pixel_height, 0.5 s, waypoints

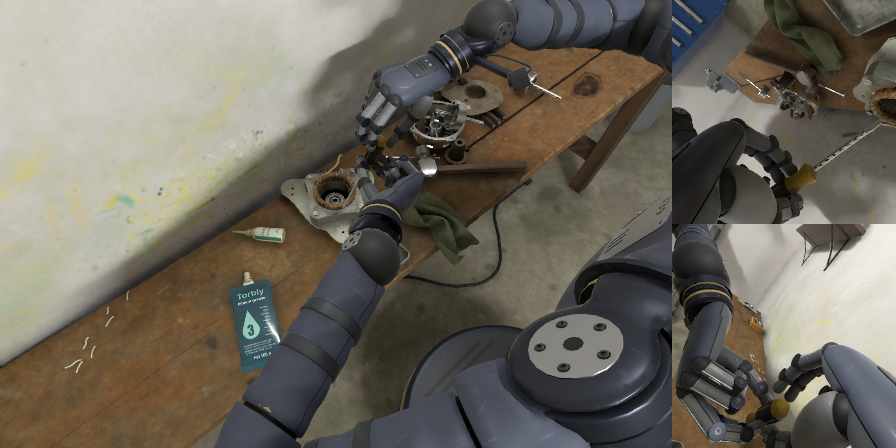R 53 527 478, -41 87 -26, -77 -49 -42, 32, tips 15 24 124, 24 71 125, 6 70 125, -10 41 66, -21 39 59. L 38 561 461, -34 5 94, -82 -49 -28, 16, tips 16 -31 125, 24 -62 126, 6 -62 125, -10 -41 61, -21 -40 55. Base. Camera 783, -3 85 53, 100 3 0

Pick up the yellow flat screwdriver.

R377144248500500500495t500504500i500496500m500495500r500500499l501500500 L371162221500500500485t500495499i500503500m500501500r500500500l500500500 B500500501
